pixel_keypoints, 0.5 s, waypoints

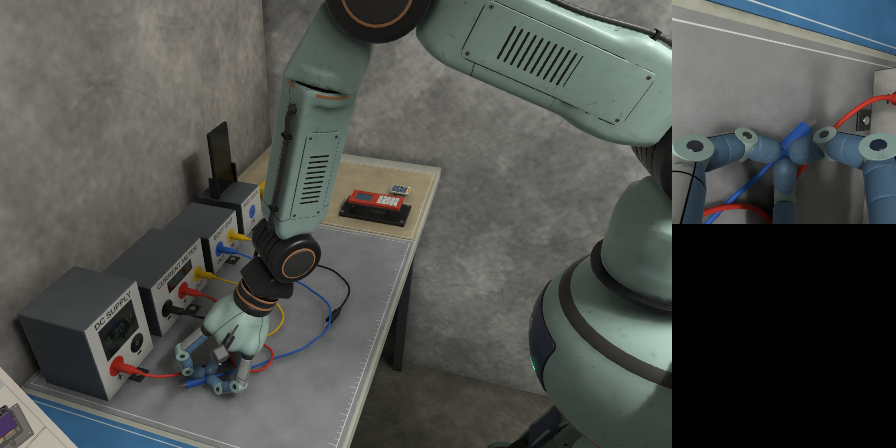R -196 231 782, -51 80 31, -68 -60 43, 7, tips 0 -11 133, 11 6 131, -8 6 133. Base. Camera 625, 0 -84 -54

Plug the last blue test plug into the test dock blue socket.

R404641500372737502365722498t500503498i498499500m505496496 B500500500
